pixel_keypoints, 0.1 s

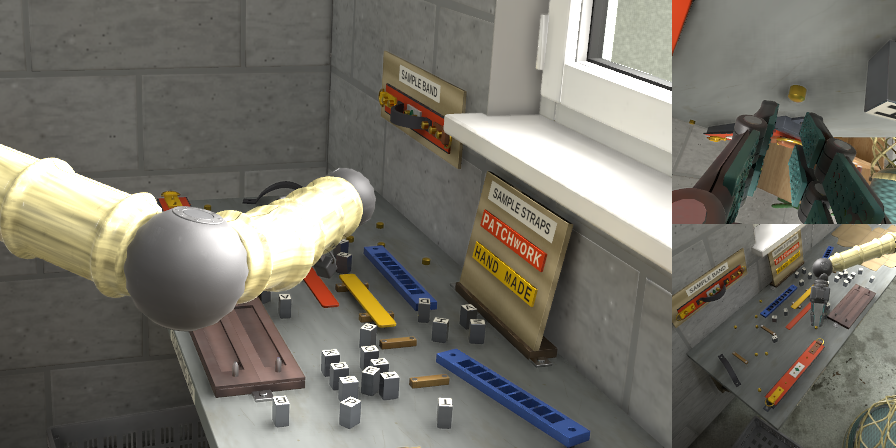R -131 48 1615, -62 35 70, -69 20 -70, 22. Camera 612, 4 -95 -32

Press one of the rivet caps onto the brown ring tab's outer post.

R458482495427531494406540495
